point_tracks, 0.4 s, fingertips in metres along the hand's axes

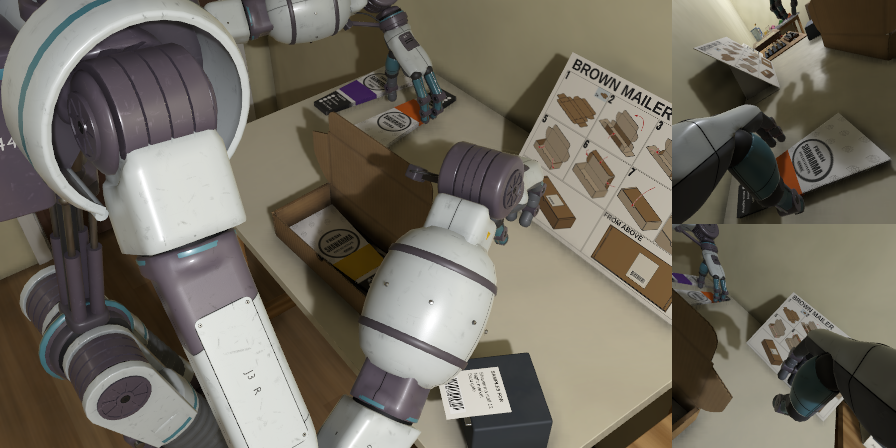R 265 0 1125, 17 63 76, 59 -68 44, 26, tips 21 35 153, 30 81 154, 6 82 155. L 165 -269 1645, 7 75 66, -62 -48 62, 96, tips 22 0 154, 30 -116 155, 6 -116 154. Base. Camera 1762, -7 -74 -67
0: (509.1, 168.8, 1.034)
1: (500.7, 233.2, 1.115)
2: (515.4, 212.6, 1.135)
3 thumb: (0.021, 0.035, 0.153)
4 index: (0.030, 0.081, 0.154)
5 middle: (0.006, 0.082, 0.155)
10: (408.4, 54.5, 1.566)
11: (391.5, 93.1, 1.681)
12: (427.0, 112.8, 1.610)
13 thumb: (0.022, 0.000, 0.154)
14 index: (0.030, -0.116, 0.155)
15 middle: (0.006, -0.116, 0.154)
base: (0.000, 0.000, 0.000)

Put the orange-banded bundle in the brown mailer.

0: (509.1, 168.9, 1.034)
1: (500.7, 233.1, 1.115)
2: (515.4, 212.6, 1.135)
3 thumb: (0.022, 0.034, 0.153)
5 middle: (0.006, 0.081, 0.154)
10: (408.4, 62.1, 1.579)
11: (391.6, 99.7, 1.694)
12: (426.9, 119.7, 1.622)
15 middle: (0.005, -0.117, 0.154)
